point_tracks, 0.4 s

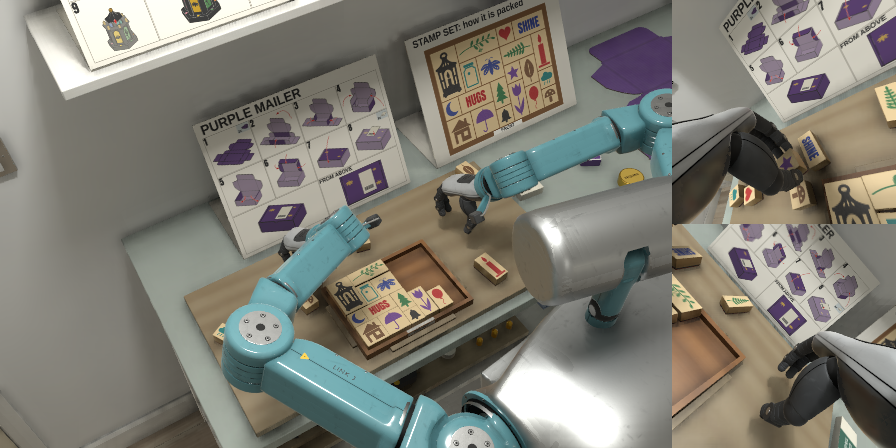R 242 -11 1437, 5 65 76, -62 -57 54, 50, tips 15 14 124, 21 79 126, 4 79 125. L -54 86 1362, 4 65 76, 79 44 -42, 27, tips 16 -27 124, 21 -69 125, 4 -68 126. Base. Camera 1182, -5 -65 -76
0: (459.9, 175.5, 1.347)
1: (467.4, 227.4, 1.419)
2: (442.7, 207.6, 1.456)
3: (0.015, 0.014, 0.124)
4: (0.021, 0.079, 0.126)
5: (0.004, 0.079, 0.125)
10: (301.9, 227.1, 1.272)
11: (316.3, 273.5, 1.353)
12: (297.4, 262.1, 1.372)
13: (0.016, -0.027, 0.124)
14: (0.021, -0.069, 0.125)
15: (0.004, -0.068, 0.126)
base: (0.000, 0.000, 0.000)

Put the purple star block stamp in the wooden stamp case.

0: (465.2, 149.6, 1.392)
1: (463.0, 204.1, 1.460)
2: (457.7, 179.7, 1.505)
10: (366.4, 221.0, 1.274)
11: (372.7, 266.9, 1.357)
12: (361.9, 256.7, 1.374)
13: (0.016, -0.038, 0.122)
14: (0.021, -0.063, 0.123)
15: (0.004, -0.063, 0.124)
